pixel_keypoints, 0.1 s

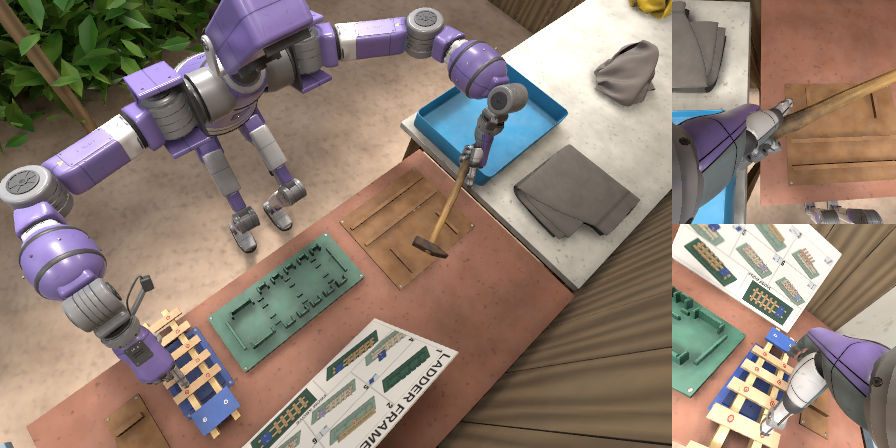R -345 285 803, -7 42 90, 64 72 -28, 71, tips 15 -12 123, 15 105 123, 6 43 75, -10 40 66. L 309 -161 1056, -76 26 59, -58 -68 -45, 0, tips 64 -97 79, 22 -38 63, 5 -41 52, -12 -41 47. Base. Camera 1770, 8 -42 -90

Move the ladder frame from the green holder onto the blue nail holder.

R313692498325678498343727500t500510502i500489502m500500500r500500500 L655386500609407499613415499t500502501i500499496m500497500r500499499
